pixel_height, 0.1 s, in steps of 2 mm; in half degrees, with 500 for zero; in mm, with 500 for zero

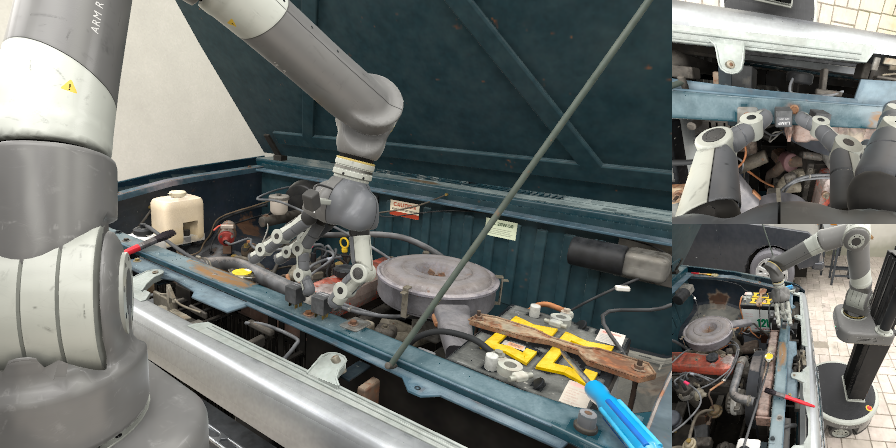R -9 280 687, -21 97 -11, -80 -10 59, 31, tips 0 -28 176, 30 124 157, 0 26 178, -30 121 160. Camera 1228, 1 25 97, 100 -4 0

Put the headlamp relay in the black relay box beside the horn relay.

R323287474500500500493t500505500i500500501m500496501r500503497
